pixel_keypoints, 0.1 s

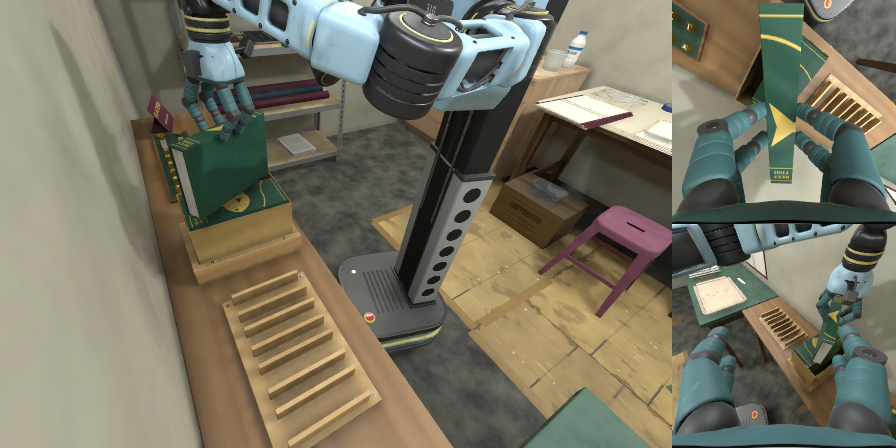R -33 -363 589, -9 92 -38, -99 -10 0, 112, tips 19 -66 131, 19 66 131, -19 66 131, -19 -66 131. L -196 -168 531, -9 77 64, 89 34 -29, 24, tips 19 17 130, 19 -23 131, -19 -23 131, -19 17 130. Base. Camera 556, 6 -73 -68

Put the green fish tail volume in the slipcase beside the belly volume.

R489159501516223501449213500 L371228562384343553377334556t500480490i500535483m500534484r500468482 B500500500
